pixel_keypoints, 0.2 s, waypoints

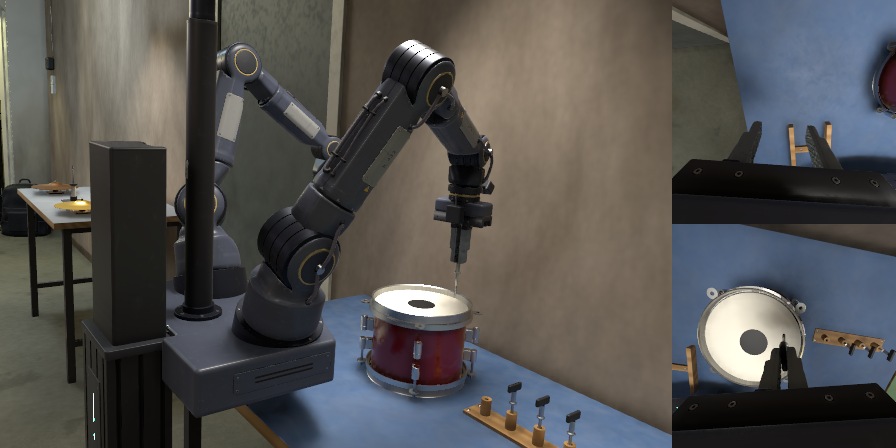R 260 69 1233, -5 98 19, 77 16 -62, 7. L -37 22 1552, -6 98 19, 43 20 -88, 55. Base. Camera 575, 6 -98 -19

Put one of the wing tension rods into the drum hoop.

R614458541605537538613539543 L488444500 B500500500
